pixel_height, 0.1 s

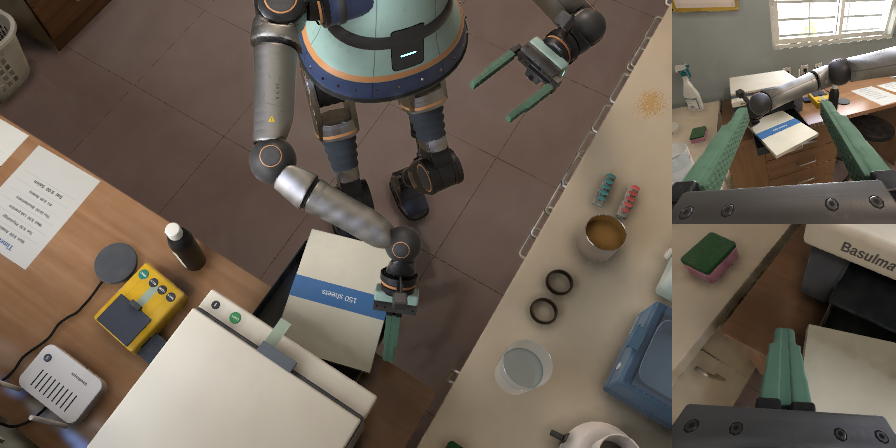R 45 1193 262, -12 67 -73, -99 1 16, 0. L 240 920 658, -79 7 -61, -62 -4 79, 80. Camera 1281, -4 91 41, 100 5 0

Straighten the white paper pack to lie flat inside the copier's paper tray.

R384359067500500500501 L494098360
